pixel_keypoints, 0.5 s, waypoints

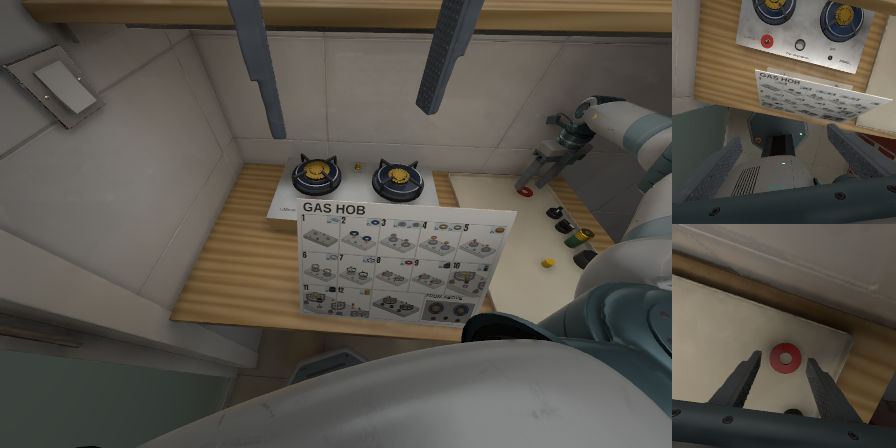R 682 -137 789, 0 59 80, 99 -9 6, 67. L 18 -101 193, 1 60 80, 96 -22 16, 128. Base. Camera 589, 0 -60 -80

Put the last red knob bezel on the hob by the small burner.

R714407523676449520701446521 L542064501596308503434342500 B500500500
